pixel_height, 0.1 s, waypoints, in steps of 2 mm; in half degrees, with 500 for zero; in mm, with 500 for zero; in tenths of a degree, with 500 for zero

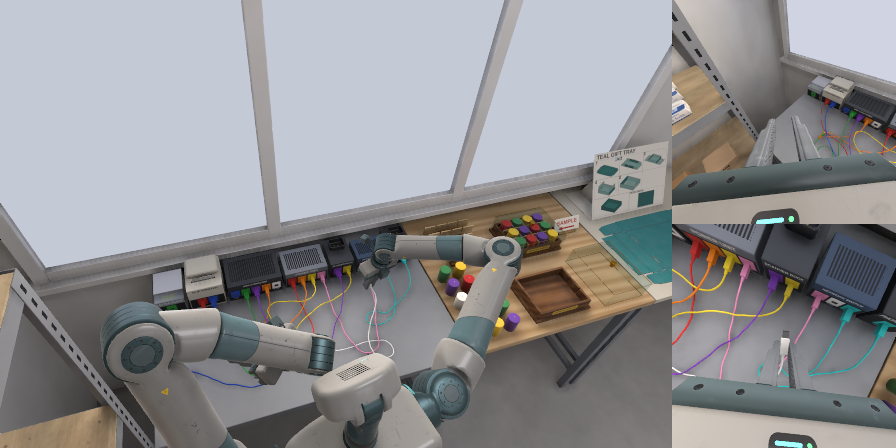R 159 1250 948, -12 98 18, 85 1 53, 15. L -207 945 511, -75 57 33, 40 0 92, 30. Base. Camera 1348, 2 71 71, 100 -3 0

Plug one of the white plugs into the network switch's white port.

R376272046501519499485 L235350202500500500500 B500500500
